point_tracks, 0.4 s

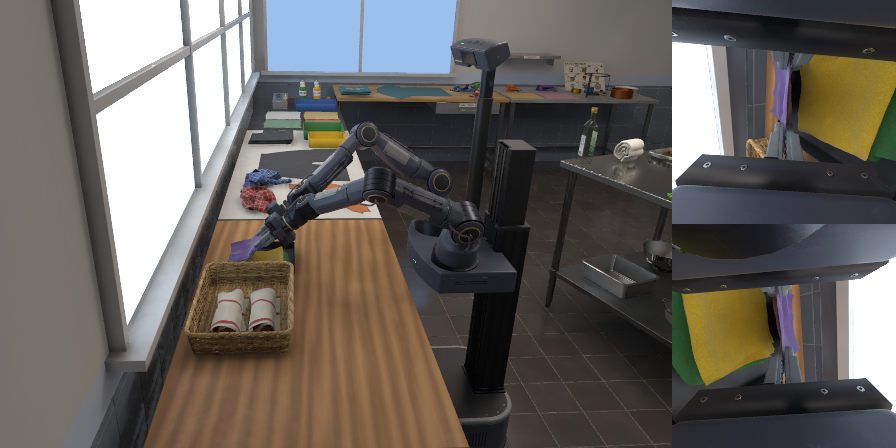R -272 37 1986, -75 66 -2, -61 -71 -36, 3. L -265 74 1903, -79 59 18, 61 71 35, 3. Base. Camera 905, 2 -92 -39
0: (284.2, 211.4, 1.988)
1: (261.1, 235.7, 1.990)
2: (256.8, 231.2, 1.982)
10: (284.8, 224.1, 1.881)
11: (260.0, 247.0, 1.907)
12: (255.6, 242.4, 1.899)
base: (0.000, 0.000, 0.000)

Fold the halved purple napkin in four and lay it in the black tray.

0: (287.0, 213.1, 1.993)
1: (264.3, 237.7, 1.995)
2: (260.0, 233.3, 1.987)
10: (287.5, 225.9, 1.884)
11: (263.0, 248.9, 1.911)
12: (258.7, 244.4, 1.903)
